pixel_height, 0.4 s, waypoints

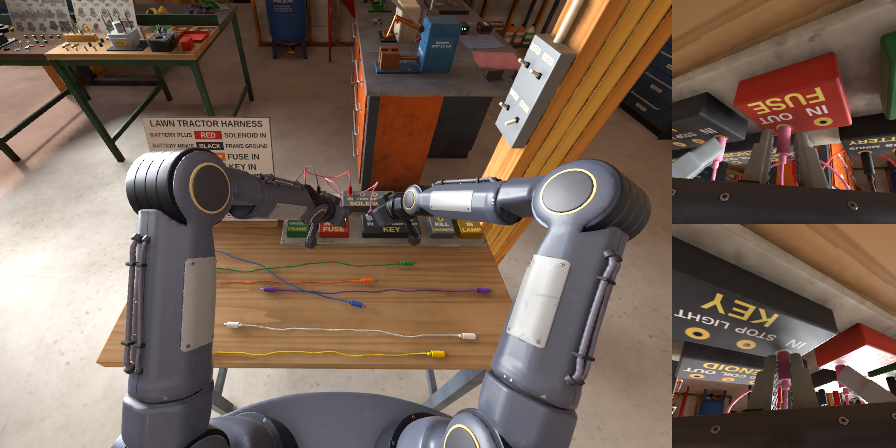R 106 631 583, -39 77 51, -80 -1 -60, 11. L 9 630 582, 32 76 56, -87 0 50, 20. Base. Head 0 49. Camera 692, 0 75 66, 100 0 0

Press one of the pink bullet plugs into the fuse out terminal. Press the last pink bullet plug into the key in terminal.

R372214063500499498511 L338214064500500500503 B500500500 E499500
